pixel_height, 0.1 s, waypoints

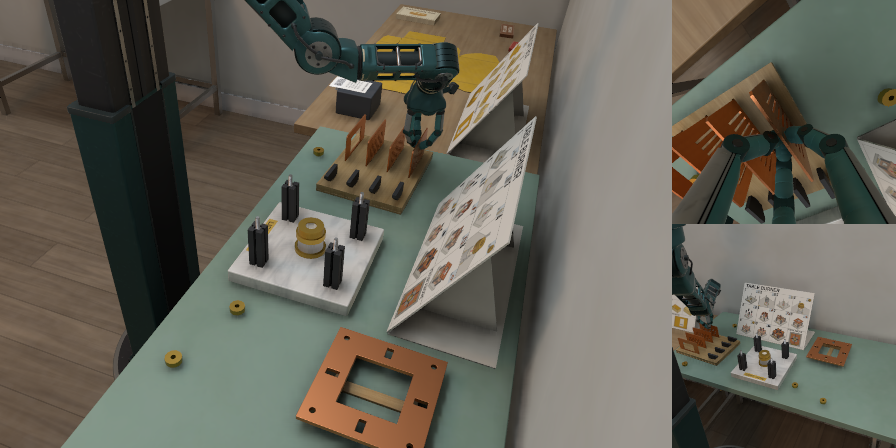R 237 685 1200, 0 100 0, 13 0 -99, 0, tips 0 -6 151, 9 5 152, -5 3 151. Base. Camera 768, 3 62 78, 100 -5 0

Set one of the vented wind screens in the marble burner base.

R418135101501501500542t500527479i462479463m534481466 B500500500
